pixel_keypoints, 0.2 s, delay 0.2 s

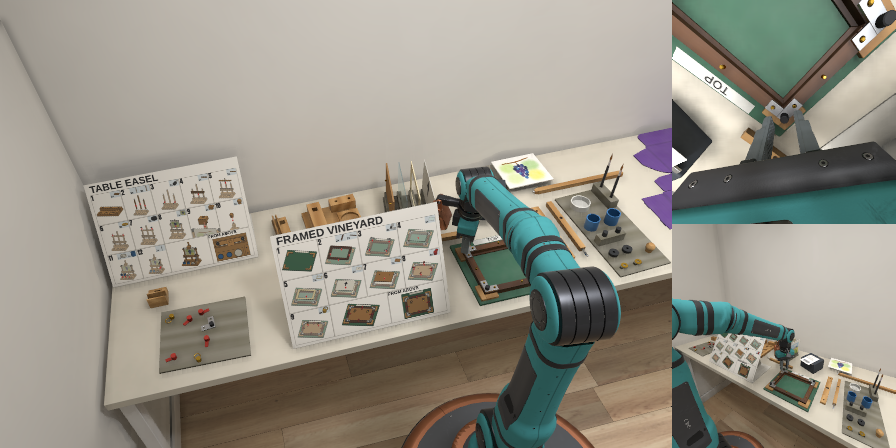R 366 58 1583, 6 71 70, -37 67 -64, 28. Base. Camera 2008, -6 -71 -70

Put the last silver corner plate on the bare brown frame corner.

R617438477614480477611494480 B500500500
